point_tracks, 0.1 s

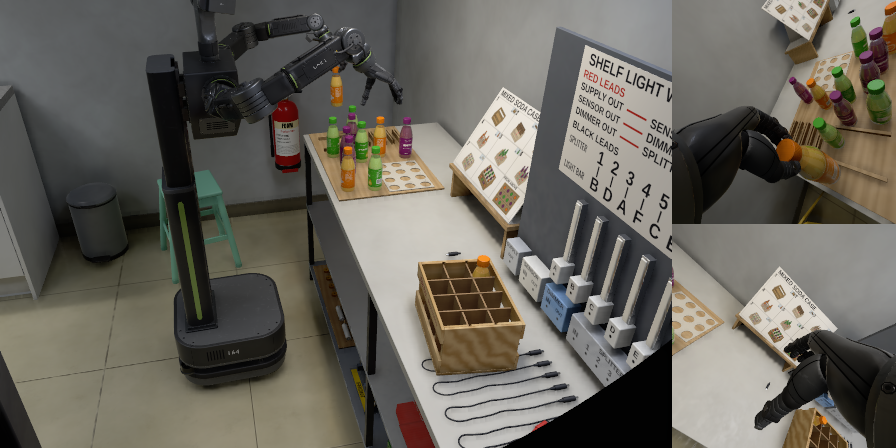R 126 -349 1623, 1 85 52, 97 -13 20, 81, tips 13 -10 103, 18 89 104, 3 90 105, -11 90 102, -24 88 86. L 1 -645 2387, 1 85 53, -90 -22 37, 24, tips 13 -20 104, 20 -57 106, 5 -56 105, -8 -35 47, -18 -35 43. Base. Camera 1806, -1 -85 -52
0: (380.9, 57.2, 1.560)
1: (362.3, 101.3, 1.614)
2: (396.4, 98.2, 1.633)
3: (0.013, -0.010, 0.103)
4: (0.018, 0.089, 0.104)
5: (0.003, 0.090, 0.105)
6: (-0.011, 0.090, 0.102)
7: (-0.024, 0.088, 0.086)
10: (335.0, 38.7, 2.324)
11: (330.5, 67.4, 2.395)
12: (340.0, 68.7, 2.379)
13: (0.013, -0.020, 0.104)
14: (0.020, -0.057, 0.106)
15: (0.005, -0.056, 0.105)
16: (-0.008, -0.035, 0.047)
17: (-0.018, -0.035, 0.043)
base: (0.000, 0.000, 0.000)

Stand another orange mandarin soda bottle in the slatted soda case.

0: (381.0, 57.2, 1.560)
1: (362.4, 101.3, 1.613)
2: (396.4, 98.2, 1.633)
10: (341.3, 31.3, 2.277)
11: (338.0, 61.2, 2.345)
12: (344.7, 61.9, 2.335)
13: (0.014, -0.034, 0.101)
14: (0.019, -0.048, 0.103)
15: (0.005, -0.051, 0.103)
16: (-0.009, -0.036, 0.046)
17: (-0.018, -0.034, 0.043)
